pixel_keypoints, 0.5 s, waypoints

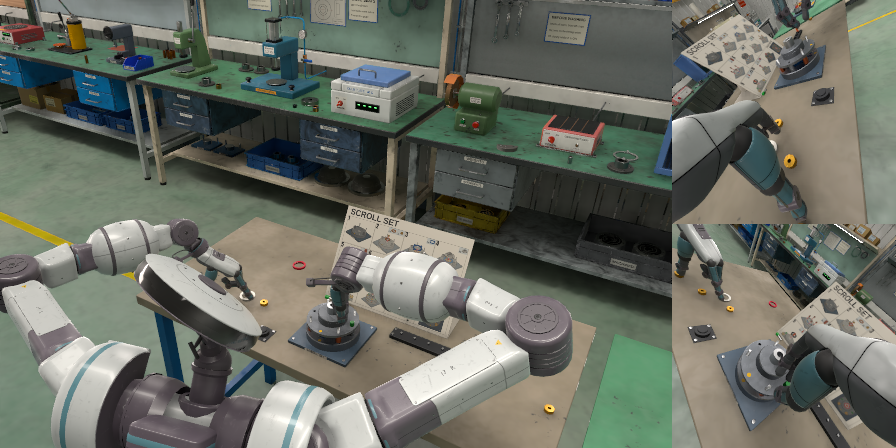R 14 241 1518, 0 87 49, -2 -49 87, 17, tips 22 39 153, 33 76 155, 9 77 155. L -338 224 1748, 0 87 50, -100 3 -5, 85, tips 21 14 152, 22 -129 153, 9 -55 94. Base. Camera 1104, 0 -87 -50

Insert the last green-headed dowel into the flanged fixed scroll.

Rt500499501i500500500m500500500 L395555498384602500412602498t500488501i499511502m500500499 B500500500
